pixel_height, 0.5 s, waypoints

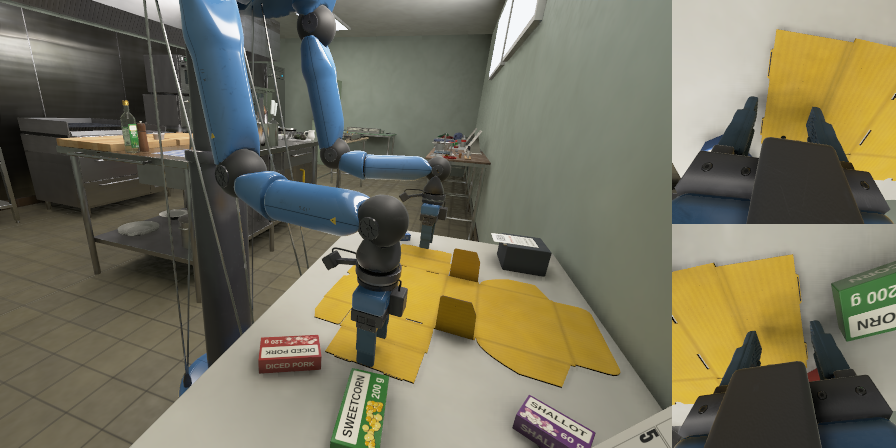R 80 366 460, 3 100 6, -41 7 -91, 60. L 301 366 951, -3 100 -6, -41 -7 -91, 60. Base. Camera 400, 2 32 95, 100 -5 0

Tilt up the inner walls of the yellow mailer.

R373348013499500500500 L424248012500500500500 B500500500
